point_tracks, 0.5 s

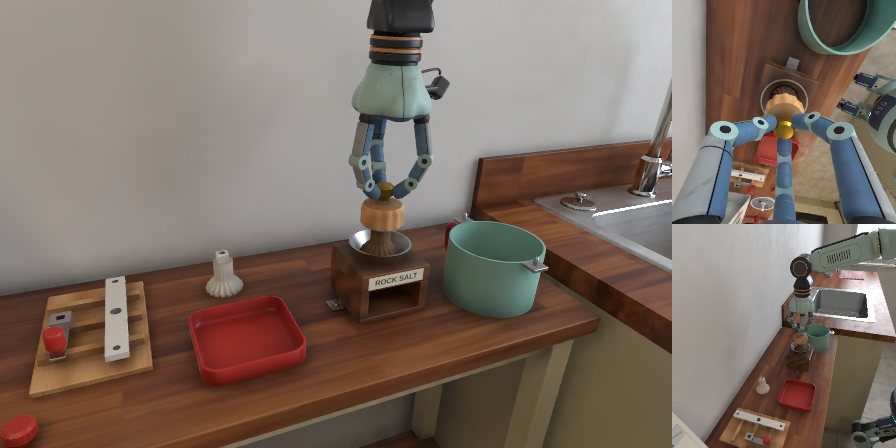R 61 -50 611, -4 91 41, 20 41 -89, 21, tips 0 -18 146, 16 9 147, -15 9 146. Base. Camera 381, 3 -91 -42
0: (391.2, 87.5, 0.561)
1: (378.6, 178.7, 0.629)
2: (387.7, 189.4, 0.592)
3: (0.000, -0.018, 0.146)
4: (0.016, 0.009, 0.147)
5: (-0.015, 0.009, 0.146)
base: (0.000, 0.000, 0.000)

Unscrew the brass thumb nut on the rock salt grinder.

0: (391.4, 86.0, 0.559)
1: (388.3, 176.8, 0.630)
2: (378.4, 188.9, 0.588)
3: (0.000, -0.021, 0.146)
4: (0.020, 0.011, 0.147)
5: (-0.019, 0.012, 0.147)
